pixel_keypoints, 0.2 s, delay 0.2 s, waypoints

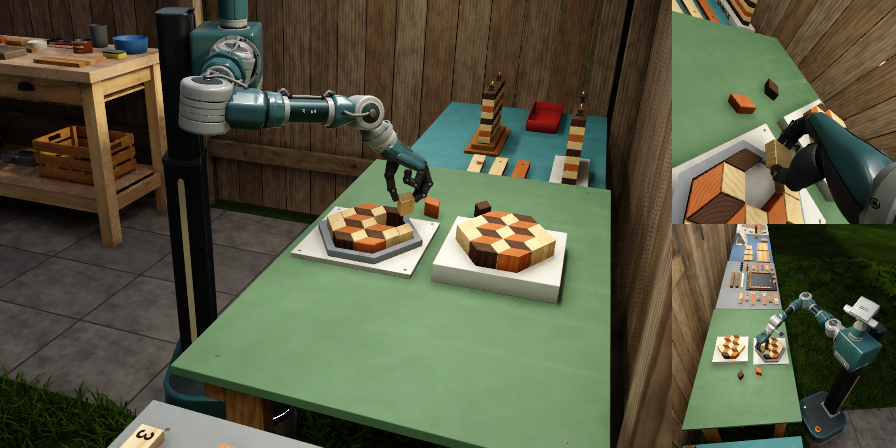R 154 -64 1482, -1 91 42, 99 -6 14, 30, tips 15 25 124, 23 70 125, 7 70 125, -11 42 56, -22 42 51. Base. Camera 650, 1 -91 -41

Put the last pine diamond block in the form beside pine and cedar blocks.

R566388492554467492570466491t501509498i499495499m500495498r500500500l500500500 B500500500
